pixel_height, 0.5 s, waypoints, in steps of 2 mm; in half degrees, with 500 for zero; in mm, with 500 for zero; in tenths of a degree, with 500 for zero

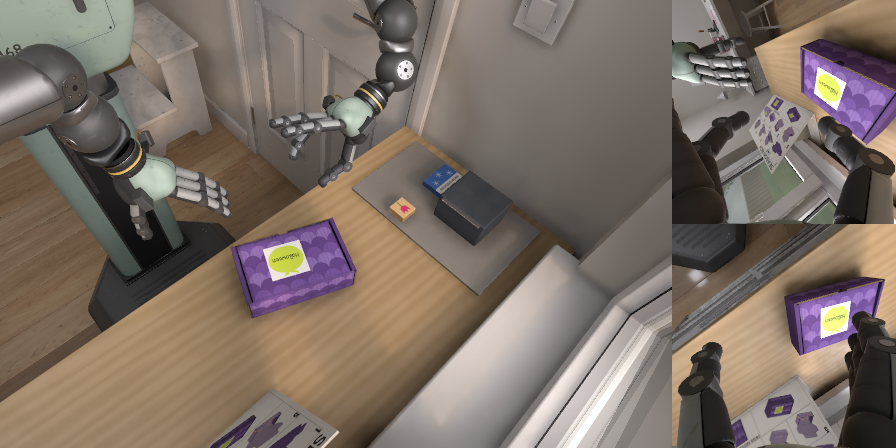R -234 637 437, 31 95 3, 91 -30 27, 126, tips 0 -76 145, 23 74 147, 0 74 147, -23 74 147. L -16 608 538, -64 47 -60, 58 81 2, 72, tips 0 46 145, 23 -102 129, 0 -44 147, -23 -102 129. Base. Camera 1608, 4 83 56, 100 -5 0

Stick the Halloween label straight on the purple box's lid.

done
